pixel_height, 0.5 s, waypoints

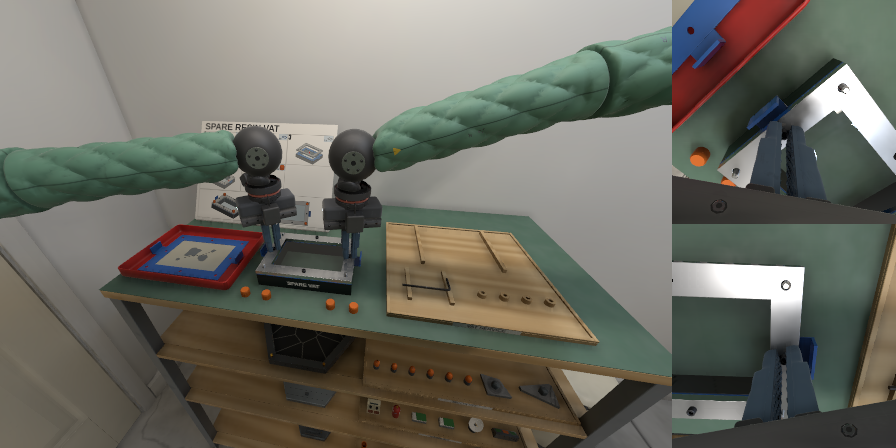R 30 325 423, 0 100 0, 99 0 11, 7. L -142 325 449, 1 100 0, 90 -1 44, 7. Base. Camera 379, 0 51 86, 100 0 0

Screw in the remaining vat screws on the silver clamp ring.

R349251054500624500493 L272244054500623501493 B500500500
